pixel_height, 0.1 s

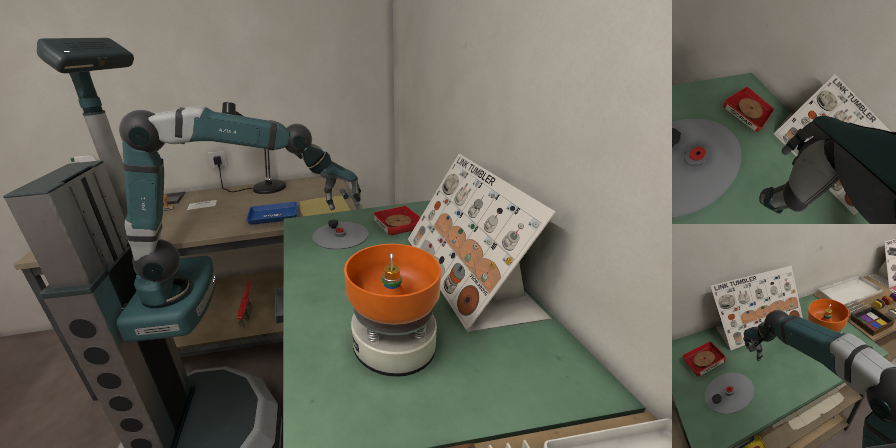R -9 414 972, 0 100 2, 98 0 20, 37, tips 15 11 124, 15 83 125, 6 43 74. Camera 575, -4 44 90, 100 8 0

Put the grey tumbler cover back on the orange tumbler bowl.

R340205132500488500501t500500500i500500500m499500500
